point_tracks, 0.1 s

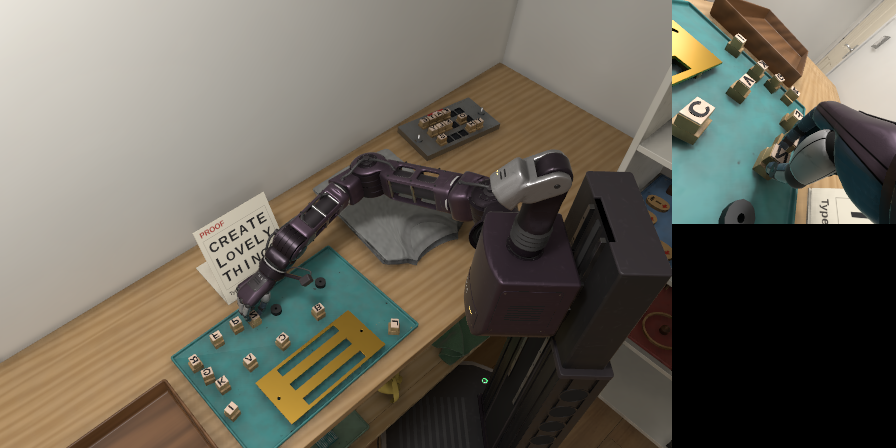R -190 211 1402, -13 71 69, -76 37 -53, 6, tips 13 25 104, 13 52 105, 5 37 61, -9 34 54, -18 33 48. Base. Camera 1246, 1 -65 -76
0: (254.8, 280.8, 1.319)
1: (257.6, 311.8, 1.409)
2: (248.1, 316.9, 1.395)
3: (0.013, 0.025, 0.104)
4: (0.013, 0.052, 0.105)
5: (0.005, 0.037, 0.061)
6: (-0.009, 0.034, 0.054)
7: (-0.018, 0.033, 0.048)
base: (0.000, 0.000, 0.000)

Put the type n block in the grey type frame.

0: (254.2, 276.5, 1.307)
1: (255.8, 308.6, 1.395)
2: (248.5, 312.5, 1.384)
3: (0.014, 0.036, 0.102)
4: (0.015, 0.043, 0.103)
5: (0.005, 0.037, 0.058)
6: (-0.009, 0.034, 0.052)
7: (-0.017, 0.033, 0.046)
